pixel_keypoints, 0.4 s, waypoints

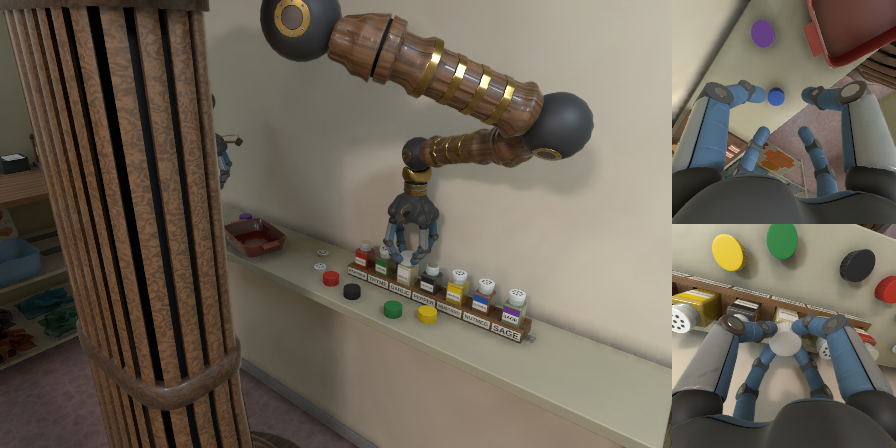R 201 85 1246, -2 92 39, -33 -37 87, 40, tips 0 -26 178, 29 -1 178, 1 33 178, -30 0 178. L -446 -151 1638, 0 92 39, 77 25 -59, 75, tips 0 47 179, 47 0 179, 0 -47 179, -47 0 179. Base. Camera 1531, 1 -92 -39

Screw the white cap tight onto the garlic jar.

R575485501569550507574541495t500516492i475501486m499475487r525500487 L372387500t500500500i500500500m500500500r500500500 B500500500
